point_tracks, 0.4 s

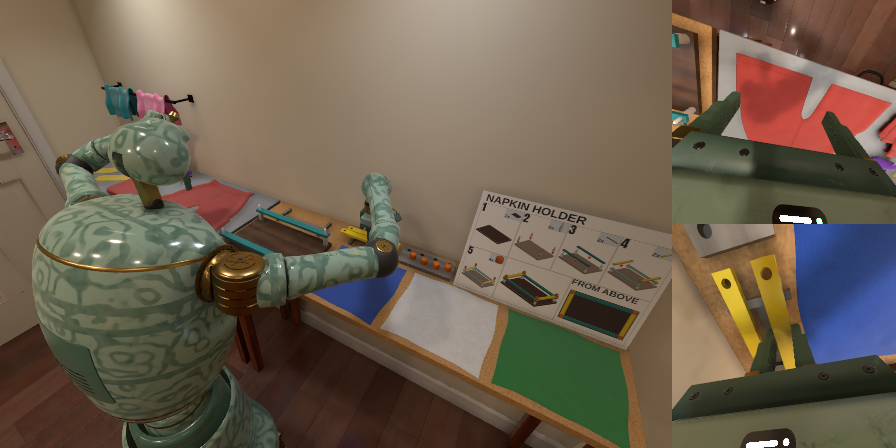R 125 56 1050, 0 82 58, -53 49 -69, 21. L -572 -147 1090, 0 82 57, -88 -26 38, 110. Base. Camera 687, 0 -82 -57
0: (373.7, 210.0, 0.980)
1: (373.8, 236.1, 1.064)
2: (368.5, 242.3, 1.035)
10: (165.2, 150.1, 1.022)
11: (163.9, 178.4, 1.115)
12: (188.6, 186.0, 1.065)
base: (0.000, 0.000, 0.000)

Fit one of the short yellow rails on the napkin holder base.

0: (362.0, 194.8, 0.928)
1: (361.9, 225.3, 1.003)
2: (358.3, 228.0, 0.991)
10: (165.1, 150.2, 1.022)
11: (163.8, 178.4, 1.115)
12: (188.5, 186.0, 1.065)
